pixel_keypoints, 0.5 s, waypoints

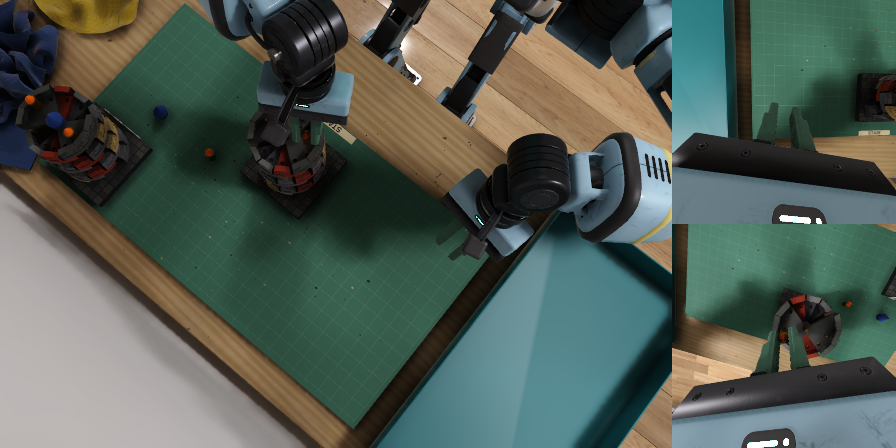R -41 -125 885, -4 38 93, -99 -16 3, 14. L 166 30 926, -33 42 84, -63 -76 14, 18. Base. Camera 1080, -1 -18 -98

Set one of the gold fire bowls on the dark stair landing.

R467303513476380511461376511 L659474500605514500622544500 B499500500
